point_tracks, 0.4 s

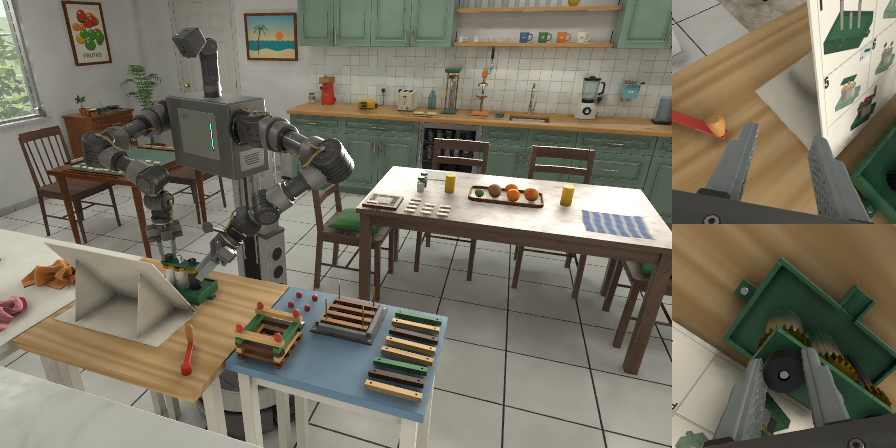R -591 112 1596, 0 92 40, 86 -21 46, 29. L -405 145 1356, -67 73 9, -30 -38 88, 41. Base. Camera 880, -1 -92 -40
0: (162.2, 223.5, 1.548)
1: (160.4, 256.4, 1.585)
2: (174.6, 253.1, 1.607)
10: (225.9, 242.0, 1.345)
11: (199.5, 266.6, 1.383)
12: (200.2, 276.2, 1.329)
base: (0.000, 0.000, 0.000)

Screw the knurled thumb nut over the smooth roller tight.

0: (162.3, 223.4, 1.547)
1: (158.9, 254.3, 1.597)
2: (176.5, 254.8, 1.593)
10: (226.1, 242.1, 1.345)
11: (199.7, 266.6, 1.383)
12: (200.3, 276.2, 1.330)
